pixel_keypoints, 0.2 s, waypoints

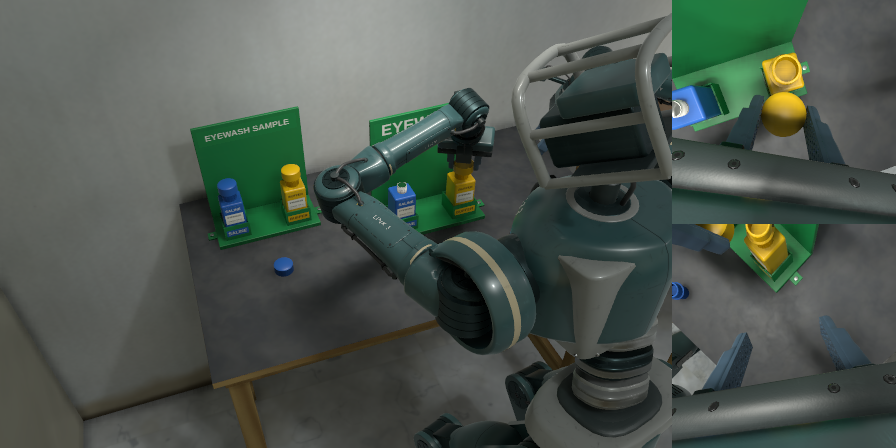R 439 -176 1333, -35 62 71, 29 -65 71, 73. L 282 -134 1351, 15 41 90, 97 11 -21, 43. Base. Camera 997, -6 -75 -66

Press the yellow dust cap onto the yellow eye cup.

R733316500 L628364500637410501614406499 B500500500
